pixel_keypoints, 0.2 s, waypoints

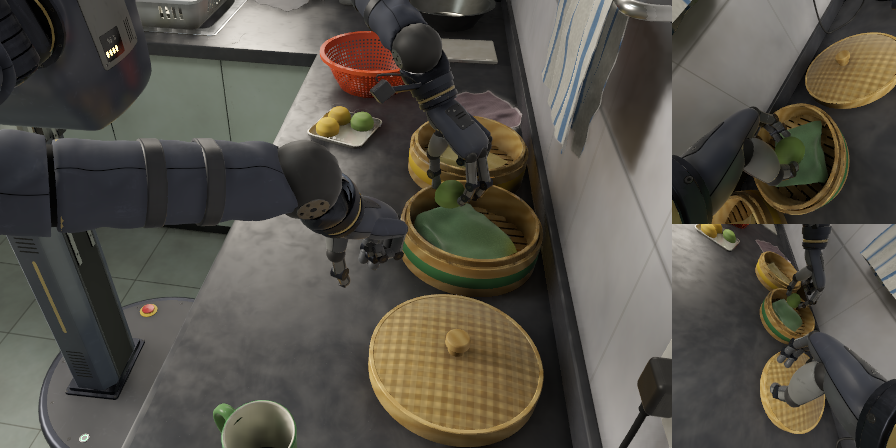R 27 55 722, -1 77 63, 67 -47 58, 33, tips 15 23 124, 24 70 125, 7 71 125, -10 40 66, -21 39 60. L 184 -55 903, -1 78 63, -72 -44 53, 38, tips 15 -19 124, 23 -72 125, 6 -72 125, -10 -41 61, -21 -40 55. Base. Camera 648, 0 -78 -63

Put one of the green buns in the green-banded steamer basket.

R523448500505580498534545502t500500500i500500500m500500500l500500500 L632371492609461488632477498t500493499i500503499m500503499r500500501l500500500 B500500500
